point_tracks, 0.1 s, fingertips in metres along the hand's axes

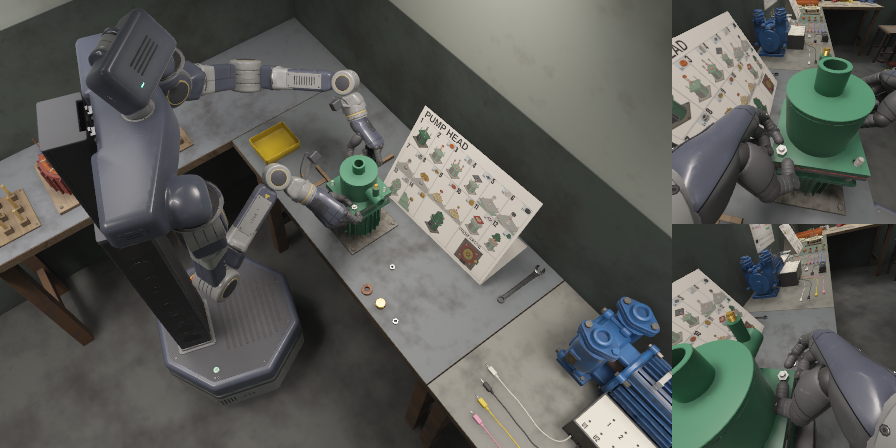R 53 -40 1535, 67 2 75, 50 73 -46, 9, tips 16 30 105, 17 66 108, 7 43 70, -9 40 62, -22 39 56. L 69 -154 1605, -24 86 45, -88 -39 28, 11, tips 19 -28 107, 17 -66 107, 6 -43 70, -10 -41 60, -22 -40 54. Base. Camera 1466, -3 -52 -86
0: (324.4, 206.0, 1.445)
1: (352.4, 204.1, 1.541)
2: (357.9, 212.0, 1.528)
3 thumb: (0.016, 0.030, 0.105)
4 index: (0.017, 0.066, 0.108)
5 middle: (0.007, 0.043, 0.070)
6 ring: (-0.009, 0.040, 0.062)
7 little: (-0.022, 0.039, 0.056)
10: (371.5, 127.1, 1.552)
11: (354.8, 165.5, 1.610)
12: (364.7, 169.5, 1.601)
13 thumb: (0.019, -0.028, 0.107)
14 index: (0.017, -0.066, 0.107)
15 middle: (0.006, -0.043, 0.070)
16 ring: (-0.010, -0.041, 0.060)
17 little: (-0.022, -0.040, 0.054)
base: (0.000, 0.000, 0.000)

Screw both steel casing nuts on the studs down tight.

0: (327.0, 208.7, 1.443)
1: (352.6, 204.3, 1.542)
2: (358.4, 210.7, 1.531)
3 thumb: (0.018, 0.032, 0.105)
4 index: (0.018, 0.060, 0.106)
5 middle: (0.007, 0.043, 0.073)
6 ring: (-0.010, 0.040, 0.065)
7 little: (-0.021, 0.039, 0.059)
10: (371.5, 127.1, 1.553)
11: (354.9, 165.5, 1.611)
12: (365.1, 169.6, 1.602)
13 thumb: (0.018, -0.028, 0.107)
14 index: (0.017, -0.067, 0.108)
15 middle: (0.006, -0.044, 0.073)
16 ring: (-0.010, -0.040, 0.063)
17 little: (-0.022, -0.040, 0.057)
base: (0.000, 0.000, 0.001)
